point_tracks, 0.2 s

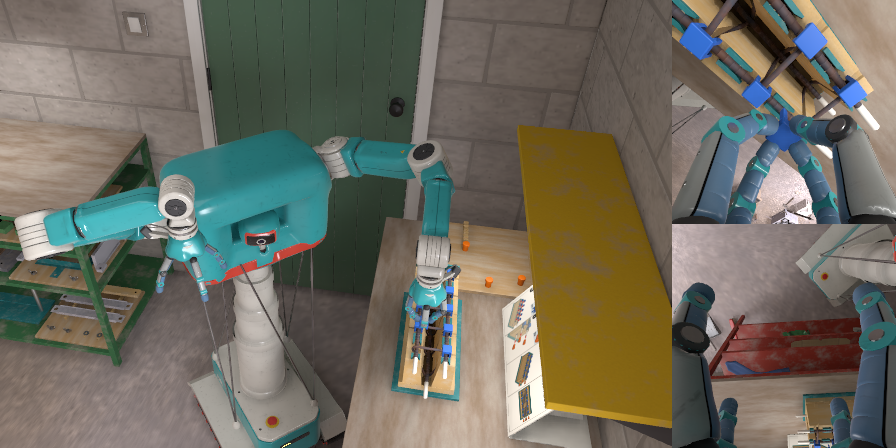R -314 113 1326, -1 78 63, 86 -32 41, 126, tips 0 -73 123, 72 0 123, 0 72 123, -72 0 123. L 212 227 1464, 0 78 62, 99 10 -12, 16, tips 0 15 123, 15 0 123, 0 -15 123, -15 0 123. Base. Camera 1287, 1 -78 -62
0: (183.0, 232.7, 1.251)
1: (158.6, 287.1, 1.297)
2: (222.4, 263.2, 1.356)
3: (0.000, -0.073, 0.123)
4: (0.072, 0.000, 0.123)
5: (0.000, 0.072, 0.123)
6: (-0.072, 0.000, 0.123)
10: (428.1, 281.1, 1.389)
11: (430.8, 318.0, 1.462)
12: (415.6, 316.3, 1.466)
13: (0.000, 0.015, 0.123)
14: (0.015, 0.000, 0.123)
15: (0.000, -0.015, 0.123)
16: (-0.015, 0.000, 0.123)
base: (0.000, 0.000, 0.000)

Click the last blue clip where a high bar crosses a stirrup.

0: (183.0, 232.5, 1.251)
1: (158.7, 286.9, 1.297)
2: (222.4, 263.0, 1.356)
10: (424.4, 293.7, 1.375)
11: (423.7, 330.0, 1.449)
12: (414.5, 328.7, 1.451)
13: (0.000, 0.002, 0.116)
14: (-0.005, 0.000, 0.112)
15: (0.000, 0.005, 0.112)
16: (0.005, 0.000, 0.112)
